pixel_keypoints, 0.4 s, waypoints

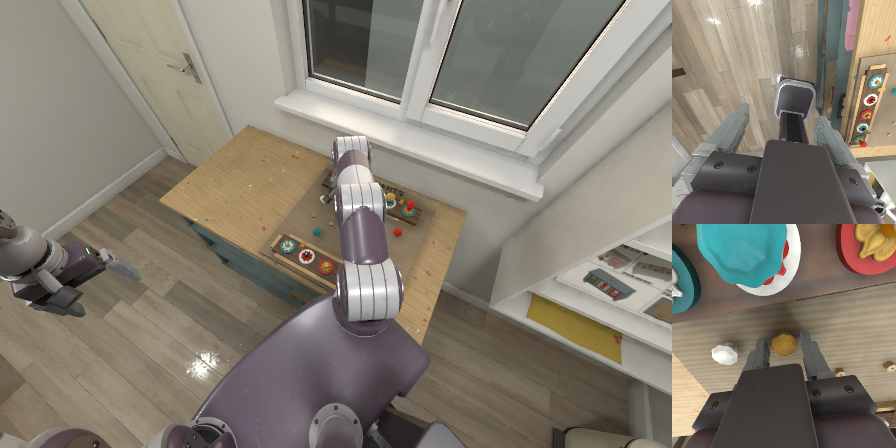R 23 -75 1064, -1 54 84, 87 42 -26, 46. L -451 131 496, 0 54 84, 74 -57 37, 94. Base. Head -43 57. Camera 901, 0 -54 -84

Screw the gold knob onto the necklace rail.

R505444500500468498509476503
